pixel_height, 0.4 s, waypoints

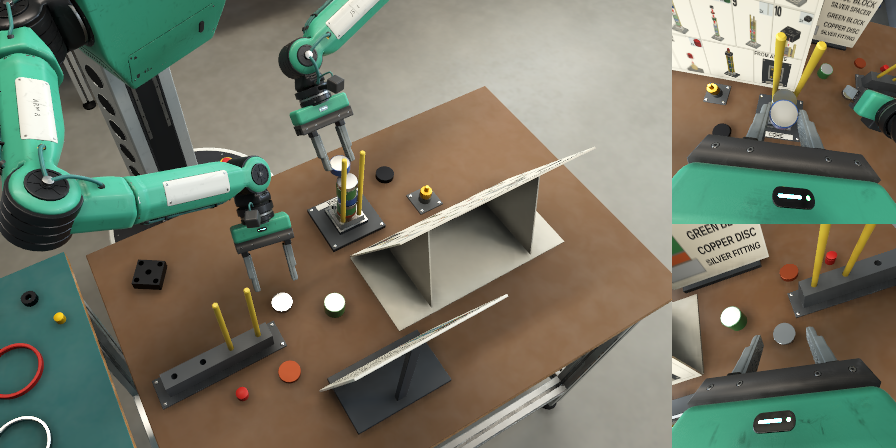R -116 1020 557, 24 71 -66, -94 0 -34, 64. L 7 916 770, 35 71 -61, -87 0 -50, 41. Camera 1080, 0 83 56, 100 0 0

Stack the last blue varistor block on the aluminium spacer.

R274278059 L343168162500500500482
